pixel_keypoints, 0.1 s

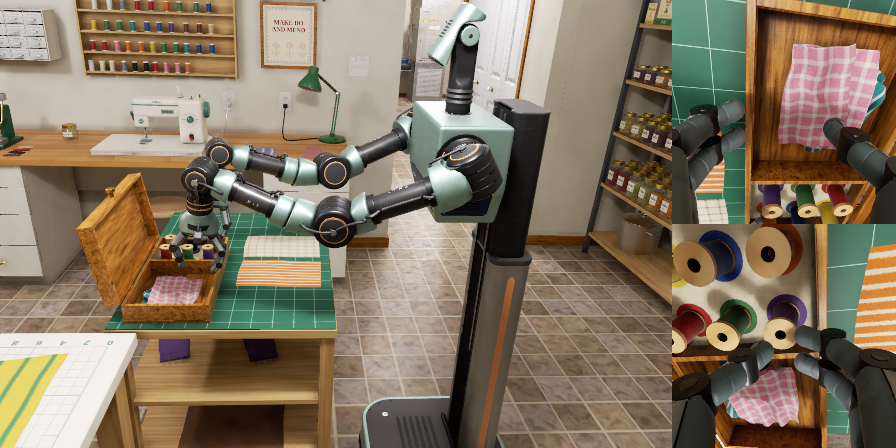R -348 34 1457, -16 95 27, 99 15 5, 15, tips 0 -17 146, 12 16 146, -12 15 147. L -334 96 1282, -14 87 47, -98 -7 -17, 59, tips 0 39 145, 12 -37 147, -12 -38 146. Base. Camera 1582, 3 -92 -40

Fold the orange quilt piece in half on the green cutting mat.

R379453500368513500383517500t500500500i500500500m500500500 L366492500346554499382558500t500500500i500500500m500500500 B447497495
